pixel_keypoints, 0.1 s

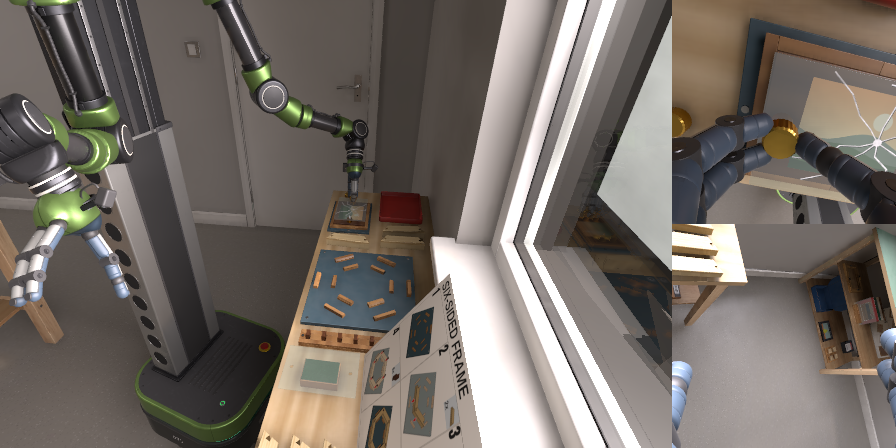R -358 92 527, 28 94 -21, -24 -14 -96, 126, tips 0 -75 146, 12 74 147, -12 74 147. L 64 -104 1412, -2 84 54, 0 54 -84, 14, tips 0 16 143, 12 -16 146, -12 -15 145. Base. Camera 722, 0 -85 -53

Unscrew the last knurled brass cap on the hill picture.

R234478500286595500192599500i500500500m500500500 L517412501518459506515455495t500481491i500516494m500514494 B500500500
